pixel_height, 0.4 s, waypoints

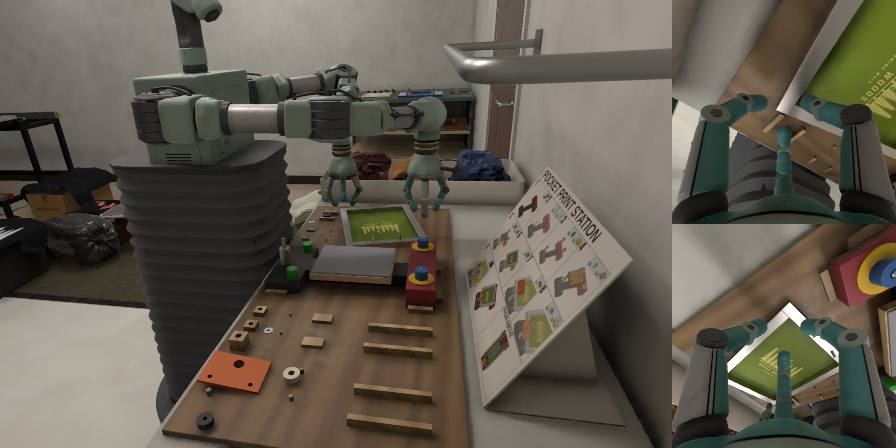R 211 409 1044, 0 100 -1, -95 0 -31, 44, tips 0 -30 147, 26 15 146, -26 15 147. L 0 463 1286, -1 100 -1, 87 0 -50, 44, tips 0 30 147, 26 -15 147, -26 -15 146. Base. Camera 521, -2 39 92, 100 6 0

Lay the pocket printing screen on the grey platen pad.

R424209112501500500501t500500500i500500500m500500500 L342200060501499500500t500500500i500500500m500500500 B500497500
